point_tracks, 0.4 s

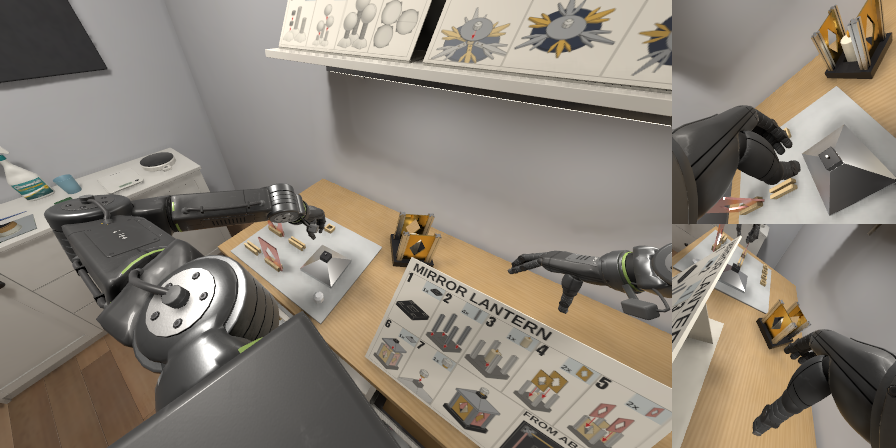R 413 131 461, 0 73 69, -45 -62 65, 81, tips 13 -10 103, 18 89 104, 3 90 105, -11 90 102, -24 88 86. L -59 26 668, 1 71 70, -50 61 -62, 18, tips 13 -24 104, 17 -54 105, 3 -54 105, -10 -55 102, -23 -57 92. Base. Head 52 44. Camera 654, 0 -72 -69
0: (580.0, 248.8, 0.378)
1: (563.2, 307.6, 0.428)
2: (512.5, 268.3, 0.493)
3: (0.013, -0.010, 0.103)
4: (0.018, 0.089, 0.104)
5: (0.003, 0.090, 0.105)
6: (-0.011, 0.090, 0.102)
7: (-0.024, 0.088, 0.086)
10: (312.1, 200.3, 0.584)
11: (311.7, 235.9, 0.657)
12: (318.7, 228.0, 0.680)
13: (0.013, -0.024, 0.104)
14: (0.017, -0.054, 0.105)
15: (0.003, -0.054, 0.105)
16: (-0.010, -0.055, 0.102)
17: (-0.023, -0.057, 0.092)
base: (0.000, 0.000, 0.000)
head: (0.900, 0.761)

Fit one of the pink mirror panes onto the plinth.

0: (579.8, 248.7, 0.378)
1: (563.1, 307.4, 0.428)
2: (512.4, 268.2, 0.493)
10: (268.8, 203.0, 0.587)
11: (272.5, 238.2, 0.659)
12: (281.7, 230.7, 0.681)
